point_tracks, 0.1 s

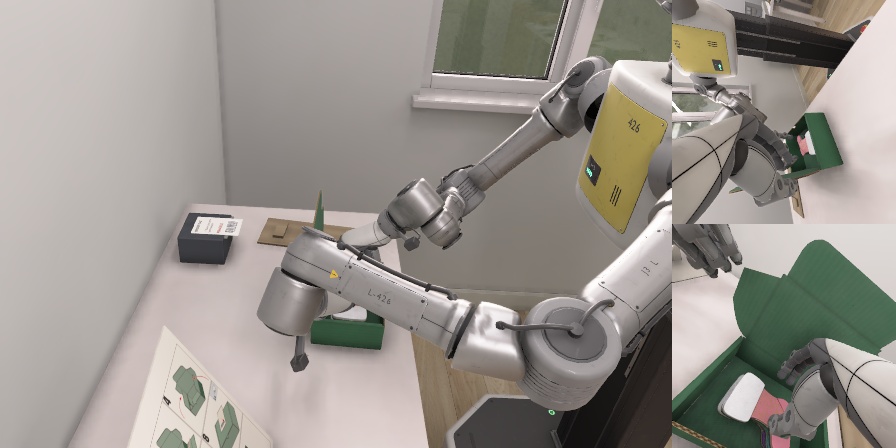R 35 123 1152, -9 84 53, -99 -14 6, 52, tips 13 17 134, 26 85 136, 7 84 135, -11 44 68. L -37 142 954, -37 20 91, -89 20 -41, 22, tips 15 -32 134, 25 -70 135, 6 -69 135, -11 -71 132. Base. Camera 1598, 6 -85 -53
0: (357.3, 233.6, 1.088)
1: (367.8, 282.5, 1.150)
2: (334.7, 277.7, 1.154)
3: (0.013, 0.017, 0.134)
4: (0.026, 0.085, 0.136)
5: (0.007, 0.084, 0.135)
6: (-0.011, 0.044, 0.068)
10: (339.9, 298.0, 0.845)
11: (303.6, 305.7, 0.945)
12: (324.9, 299.7, 0.962)
13: (0.015, -0.032, 0.134)
14: (0.025, -0.070, 0.135)
15: (0.006, -0.069, 0.135)
16: (-0.011, -0.071, 0.132)
base: (0.000, 0.000, 0.000)

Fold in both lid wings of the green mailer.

0: (358.8, 225.0, 1.084)
1: (366.1, 273.2, 1.149)
2: (338.1, 270.6, 1.148)
3: (0.014, 0.023, 0.134)
4: (0.025, 0.077, 0.136)
5: (0.007, 0.077, 0.135)
6: (-0.011, 0.044, 0.071)
10: (339.9, 298.2, 0.845)
11: (303.6, 305.9, 0.945)
12: (324.9, 299.9, 0.962)
13: (0.015, -0.031, 0.135)
14: (0.025, -0.069, 0.135)
